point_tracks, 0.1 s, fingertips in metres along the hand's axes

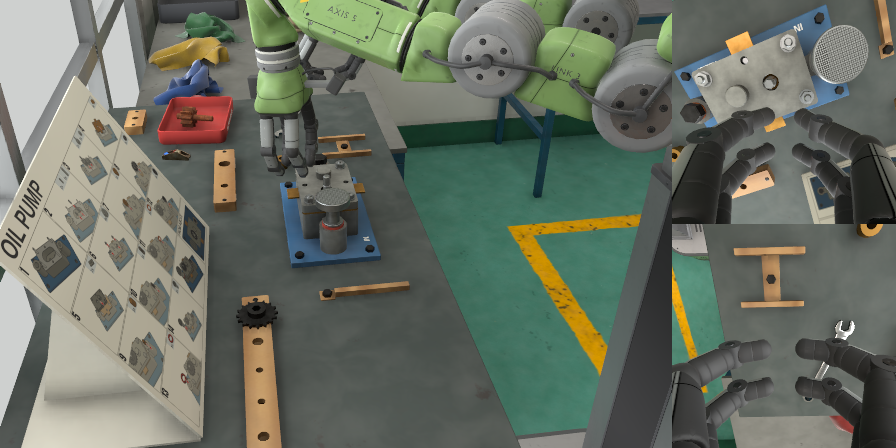R -11 -273 1339, 1 84 54, -99 9 -11, 18, tips 18 -17 131, 18 17 130, -18 17 130, -18 -17 130. L -62 -91 1046, 10 85 52, -26 53 -81, 16, tips 18 16 146, 18 -16 147, -18 -16 146, -18 16 147. Base. Camera 606, -2 -84 -54
0: (327.9, 16.6, 1.274)
1: (339.0, 79.0, 1.341)
2: (319.2, 80.3, 1.337)
3 thumb: (0.018, -0.017, 0.131)
4 index: (0.018, 0.017, 0.130)
5 middle: (-0.018, 0.017, 0.130)
6 ring: (-0.018, -0.017, 0.130)
10: (281.7, 84.8, 0.983)
11: (289.4, 167.2, 1.031)
12: (296.9, 156.0, 1.060)
13 thumb: (0.018, 0.016, 0.146)
14 index: (0.018, -0.016, 0.147)
15 middle: (-0.018, -0.016, 0.146)
16 ring: (-0.018, 0.016, 0.147)
base: (0.000, 0.000, 0.000)

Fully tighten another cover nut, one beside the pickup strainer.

0: (327.9, 17.0, 1.275)
1: (339.2, 79.4, 1.342)
2: (319.3, 80.7, 1.338)
4 index: (0.018, 0.016, 0.130)
5 middle: (-0.018, 0.017, 0.131)
6 ring: (-0.018, -0.016, 0.131)
10: (278.1, 98.6, 0.966)
11: (291.7, 181.1, 1.014)
12: (294.9, 169.0, 1.044)
13 thumb: (0.019, 0.017, 0.146)
16 ring: (-0.018, 0.016, 0.146)
